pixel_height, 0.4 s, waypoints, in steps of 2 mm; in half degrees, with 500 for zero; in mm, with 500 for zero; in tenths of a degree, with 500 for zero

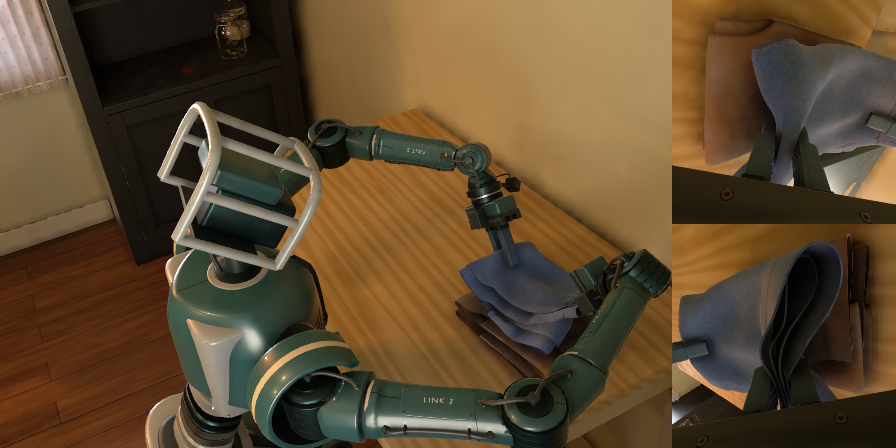R 336 906 951, -27 79 55, 42 61 -67, 12. L 246 907 1099, 25 81 -53, 42 -58 -70, 17. Base. Camera 1834, -6 58 81, 99 10 0

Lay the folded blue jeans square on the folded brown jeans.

R573312456495499497492 L507264456505499503492 B500500500
